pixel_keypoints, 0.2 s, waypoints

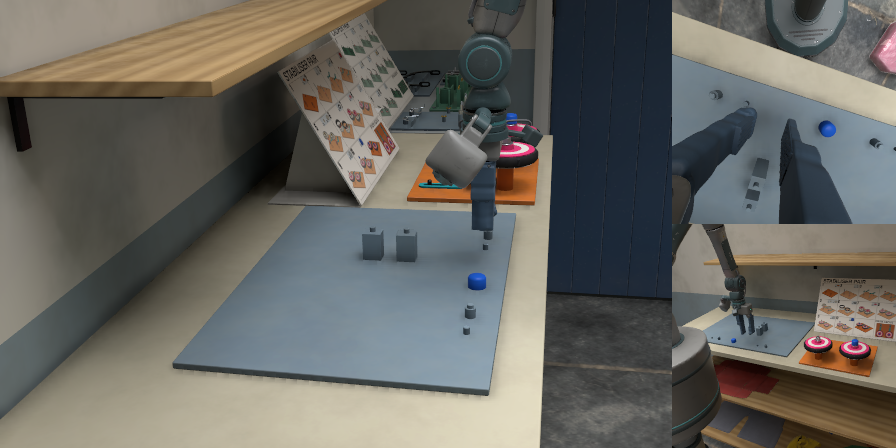R 225 -4 1304, 5 94 35, -23 35 -91, 35. Base. Camera 536, -5 -94 -34

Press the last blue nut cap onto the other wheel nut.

R642411463642517464638538463 B500500500
